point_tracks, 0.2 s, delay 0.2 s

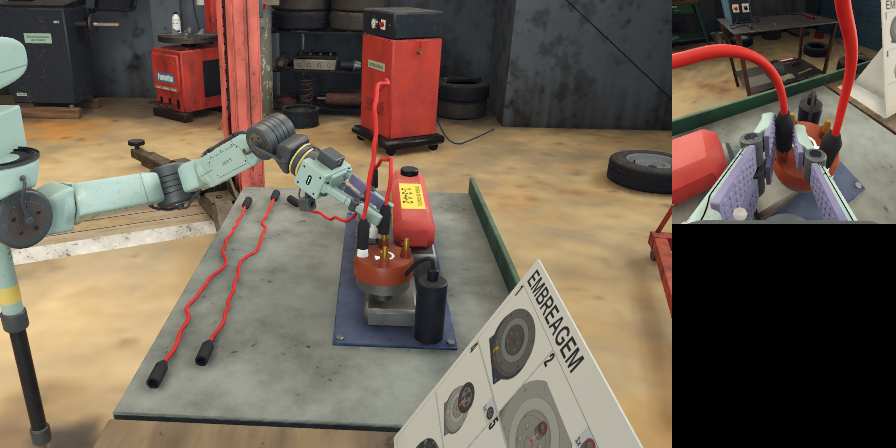R 68 -19 1096, 76 57 -31, -55 30 -78, 17. Base. Camera 573, 1 -93 -38
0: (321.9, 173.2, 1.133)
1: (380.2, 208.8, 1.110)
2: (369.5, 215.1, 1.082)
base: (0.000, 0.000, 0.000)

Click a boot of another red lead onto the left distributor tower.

0: (322.5, 183.5, 1.139)
1: (377.6, 221.6, 1.111)
2: (371.8, 225.1, 1.096)
